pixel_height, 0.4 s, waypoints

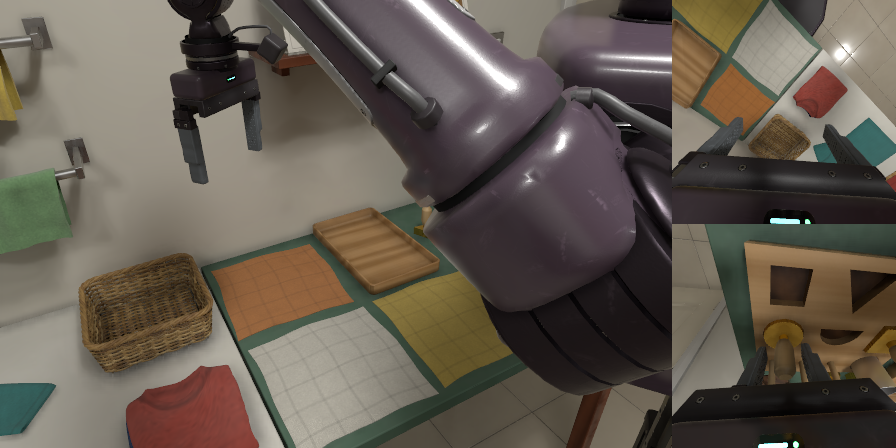R 467 586 997, -25 91 32, -79 0 -61, 46. L -156 243 602, 0 100 0, -45 0 -89, 110. Base. Camera 648, -2 51 86, 100 4 0

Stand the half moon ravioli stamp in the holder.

R547201110499502500500 L228156406500500500500 B500500500
